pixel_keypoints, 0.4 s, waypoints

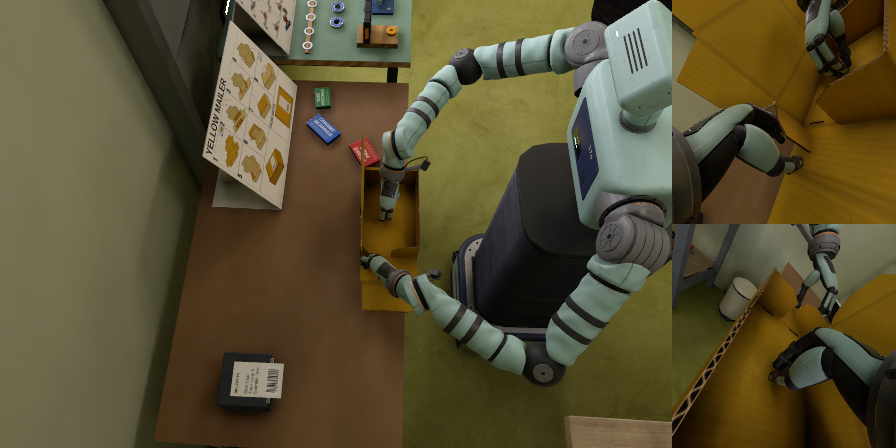R 139 -26 1495, 1 49 87, -32 83 -46, 4, tips 14 31 105, 18 48 105, 4 47 105. L 97 117 1406, -18 23 96, 70 72 -4, 30, tips 13 -18 104, 18 -61 105, 4 -61 105. Base. Camera 2183, -4 -42 -90

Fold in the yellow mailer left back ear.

R554450506553478508549494504t504488502i500500500m500500500 L554548505549569506538539508t500500500i499501501m500501500 B500500500
